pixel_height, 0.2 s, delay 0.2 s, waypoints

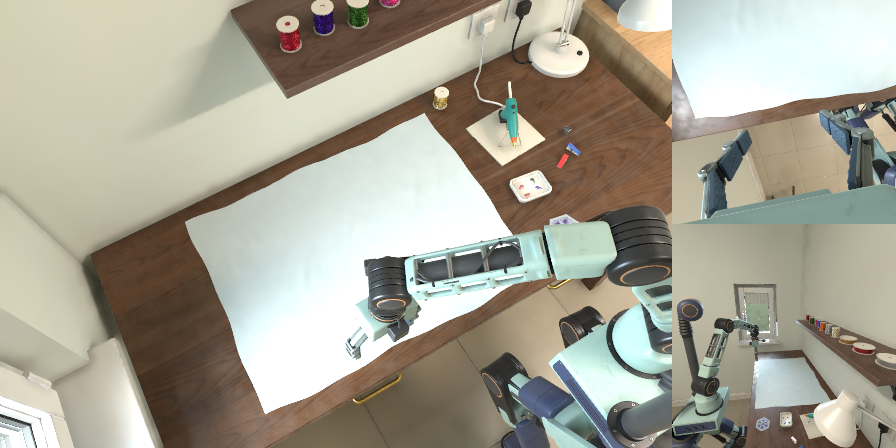R 32 1113 344, -2 100 1, 85 1 53, 114. Camera 1285, -5 88 47, 100 5 0

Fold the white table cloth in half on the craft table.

R343353140511473514445
